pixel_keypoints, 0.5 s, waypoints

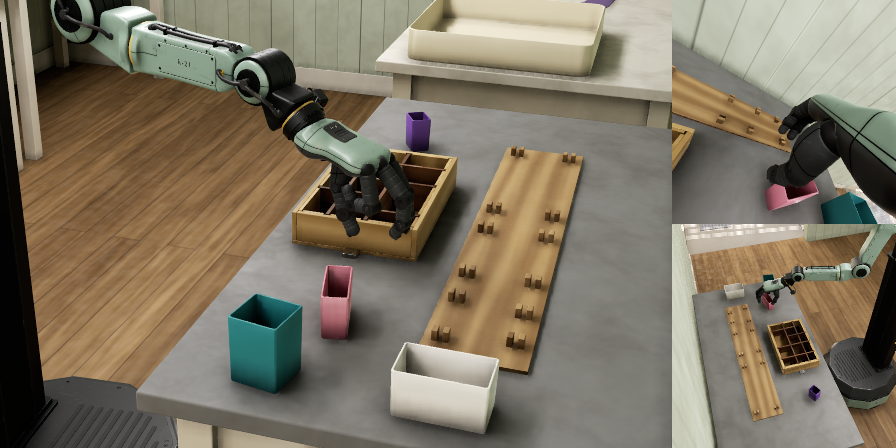R 56 0 1493, 21 94 28, 80 0 -60, 61, tips 19 17 149, 31 96 150, 8 96 150, -14 48 80. Base. Camera 748, 2 -91 -42

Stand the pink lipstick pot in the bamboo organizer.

R506423445476542444531547474t500501500i500499500m500499500r500500500 B500500500
